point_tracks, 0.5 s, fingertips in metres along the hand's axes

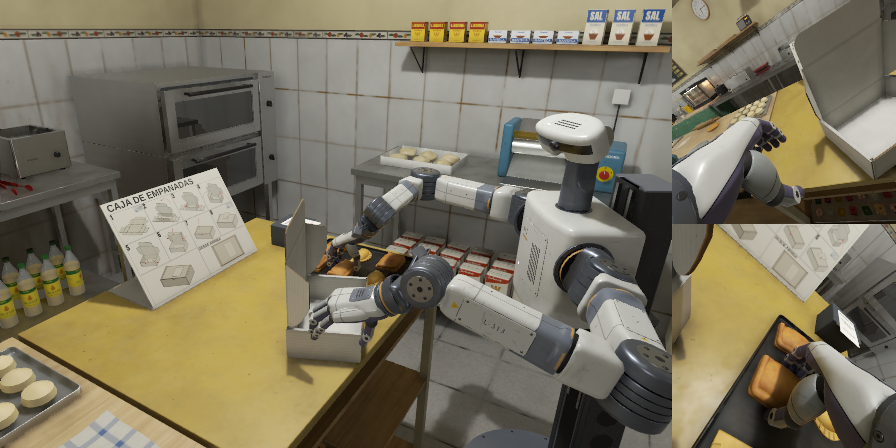R 24 133 1436, 0 92 38, -86 -19 47, 64, tips 15 7 125, 21 87 126, 4 86 125, -13 85 122, -27 84 109. L 11 202 889, -20 79 58, 94 33 -12, 70, tips 15 -4 124, 21 -90 125, 4 -89 125, -12 -90 122, -27 -89 109. Base. Camera 1568, 1 -93 -38
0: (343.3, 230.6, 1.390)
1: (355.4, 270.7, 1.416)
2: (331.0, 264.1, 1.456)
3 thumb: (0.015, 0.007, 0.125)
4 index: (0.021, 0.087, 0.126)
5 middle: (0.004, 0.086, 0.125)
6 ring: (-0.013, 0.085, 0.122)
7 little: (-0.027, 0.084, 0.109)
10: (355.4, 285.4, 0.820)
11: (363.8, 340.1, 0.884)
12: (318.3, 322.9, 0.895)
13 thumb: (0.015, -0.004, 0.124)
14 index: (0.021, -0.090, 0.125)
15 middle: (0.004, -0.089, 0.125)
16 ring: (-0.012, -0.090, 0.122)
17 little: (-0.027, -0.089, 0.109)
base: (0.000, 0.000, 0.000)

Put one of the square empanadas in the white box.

0: (343.4, 223.9, 1.383)
1: (353.1, 263.7, 1.413)
2: (333.3, 258.4, 1.444)
3 thumb: (0.015, 0.020, 0.124)
4 index: (0.021, 0.079, 0.126)
5 middle: (0.004, 0.080, 0.125)
6 ring: (-0.012, 0.082, 0.122)
7 little: (-0.027, 0.083, 0.109)
10: (355.4, 285.4, 0.820)
11: (363.8, 340.1, 0.884)
12: (318.2, 322.8, 0.895)
15 middle: (0.004, -0.090, 0.125)
